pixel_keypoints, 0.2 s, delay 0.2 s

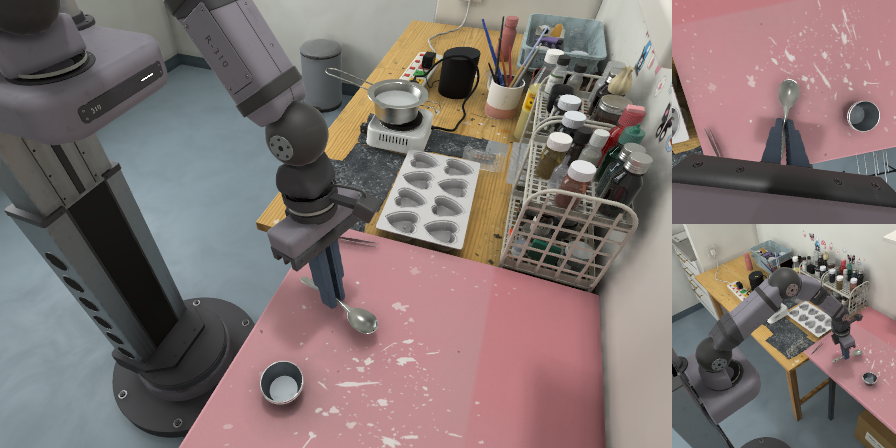R -5 110 634, 14 77 62, -67 53 -51, 8. Camera 581, -1 -71 -71

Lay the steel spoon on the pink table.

R483534510500613506492625512
